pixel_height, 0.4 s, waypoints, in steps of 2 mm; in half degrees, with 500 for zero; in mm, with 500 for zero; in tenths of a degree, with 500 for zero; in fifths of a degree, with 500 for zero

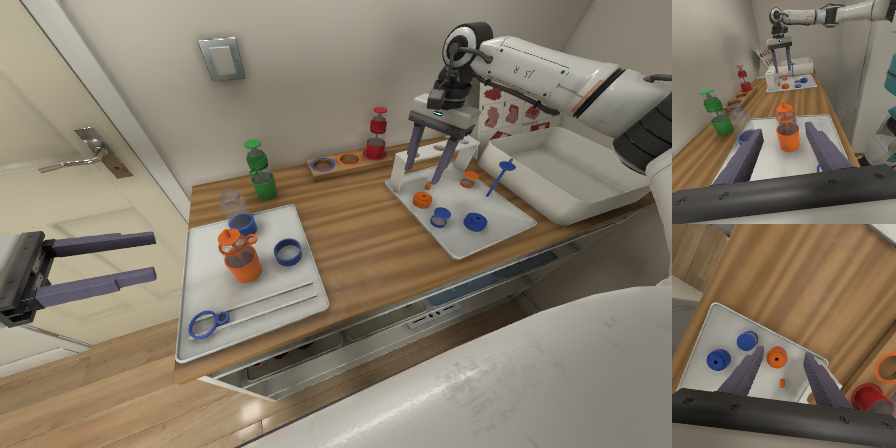R 224 347 485, -2 100 -2, -68 0 73, 68. L -322 321 210, 83 32 46, 48 0 -88, 72. Base. Head -20 49. Camera 1341, 0 75 66, 100 0 0

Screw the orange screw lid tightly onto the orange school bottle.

R428182470502476498500 L145255510 B500500500
